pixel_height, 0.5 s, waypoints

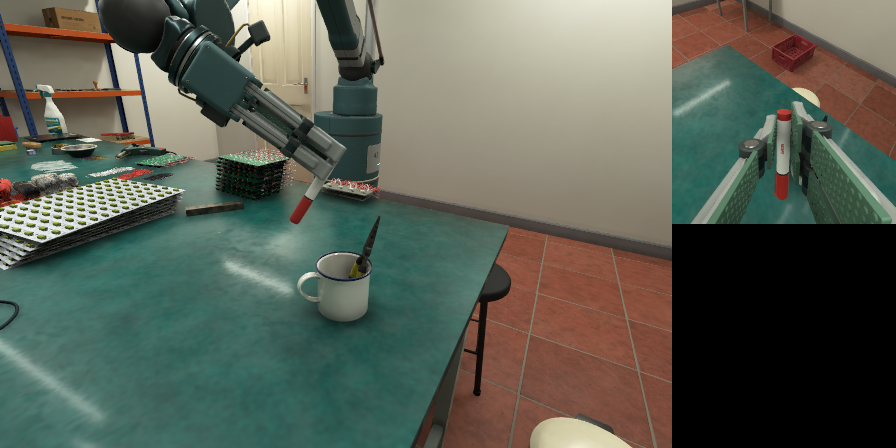R -19 114 541, 80 59 6, 13 -8 -99, 16. Camera 346, 1 39 92, 100 -2 0

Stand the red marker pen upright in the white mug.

R323166229508512456491
